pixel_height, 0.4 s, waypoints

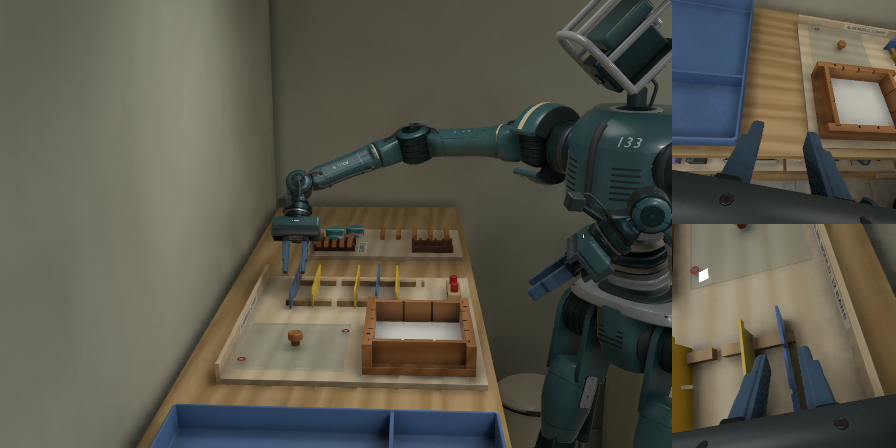R -107 616 1837, -5 79 -61, -100 0 8, 28. L 315 462 1265, -74 65 20, 26 0 97, 40. Base. Camera 702, 0 27 96, 100 2 0

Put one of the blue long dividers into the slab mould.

R293283046500500500500 L536285240 B500500500
